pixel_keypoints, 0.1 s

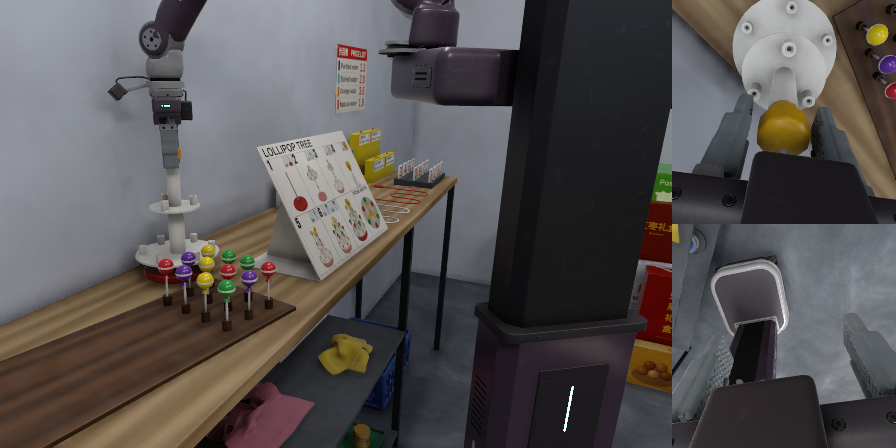R 500 -260 1213, -3 96 28, 98 -4 22, 94. L -328 -128 989, -1 96 29, 27 28 -92, 50. Base. Camera 401, 3 -96 -28

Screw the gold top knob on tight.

R708264500 L330312501334408501336400501 B500500500
